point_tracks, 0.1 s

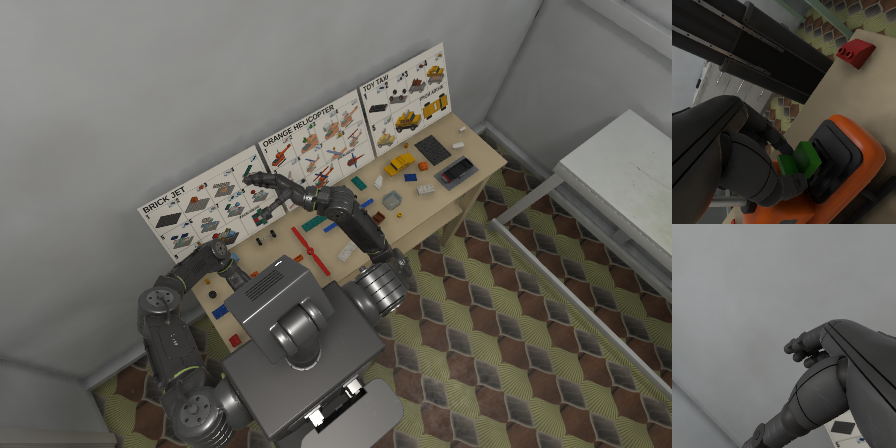R -190 -65 1007, -89 40 -23, -45 -86 24, 81, tips 13 -10 103, 18 89 104, 3 89 105, -11 90 102, -24 88 86. L -285 220 1371, 22 34 92, -55 -73 40, 10, tips 13 -23 104, 14 -55 105, 5 -38 52, -9 -36 47, -18 -35 43. Base. Camera 1404, 2 -46 -89
0: (301.1, 176.9, 1.034)
1: (264.2, 213.7, 0.994)
2: (247.1, 178.2, 1.019)
3: (0.013, -0.010, 0.103)
4: (0.018, 0.089, 0.104)
5: (0.003, 0.089, 0.105)
6: (-0.011, 0.090, 0.102)
7: (-0.024, 0.088, 0.086)
10: (230.7, 283.1, 1.261)
11: (245.0, 287.0, 1.377)
12: (249.4, 294.4, 1.365)
13: (0.013, -0.023, 0.104)
14: (0.014, -0.055, 0.105)
15: (0.005, -0.038, 0.052)
16: (-0.009, -0.036, 0.047)
17: (-0.018, -0.035, 0.043)
base: (0.000, 0.000, 0.000)

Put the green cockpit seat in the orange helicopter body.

0: (301.2, 176.9, 1.034)
1: (264.3, 213.8, 0.994)
2: (247.2, 178.2, 1.019)
10: (237.4, 284.5, 1.252)
11: (246.6, 287.7, 1.369)
12: (249.6, 292.9, 1.363)
13: (0.015, -0.038, 0.100)
14: (0.015, -0.040, 0.101)
16: (-0.009, -0.035, 0.047)
